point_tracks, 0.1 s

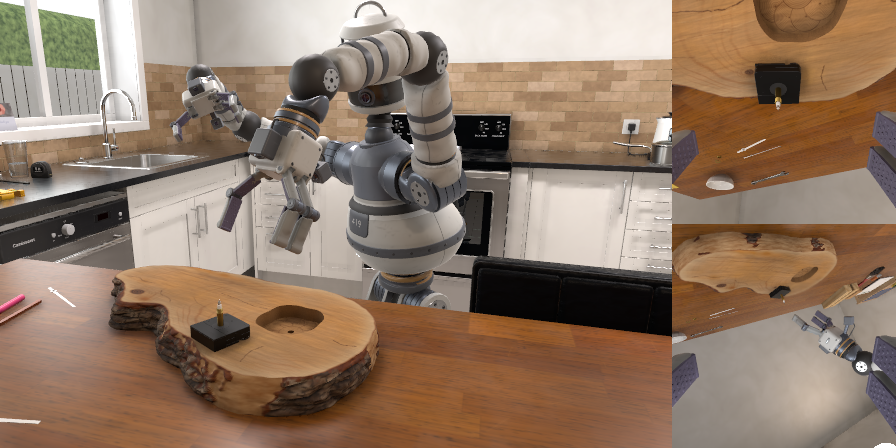R -270 -206 1055, 25 64 -73, 92 -38 -1, 120. L -109 19 652, -34 93 -13, 71 17 -68, 120. Camera 344, 0 -97 -25
0: (202.8, 98.8, 1.142)
1: (175.7, 137.8, 1.056)
2: (236.9, 112.4, 1.054)
10: (284.1, 153.5, 0.668)
11: (285.9, 248.7, 0.604)
12: (220.8, 228.4, 0.700)

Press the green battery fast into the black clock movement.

done
